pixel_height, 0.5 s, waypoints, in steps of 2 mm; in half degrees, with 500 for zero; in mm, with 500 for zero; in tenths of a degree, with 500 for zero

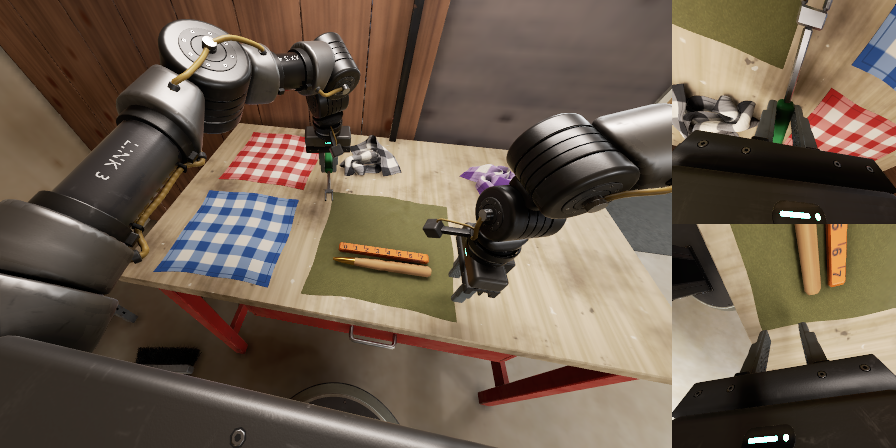R 232 450 221, 0 100 1, 18 0 98, 40. L -20 452 581, -1 99 14, -100 0 -2, 21. Base. Camera 1339, 0 77 64, 100 0 0

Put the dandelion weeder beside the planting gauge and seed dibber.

R465290444 L346191447500431500491 B500500500
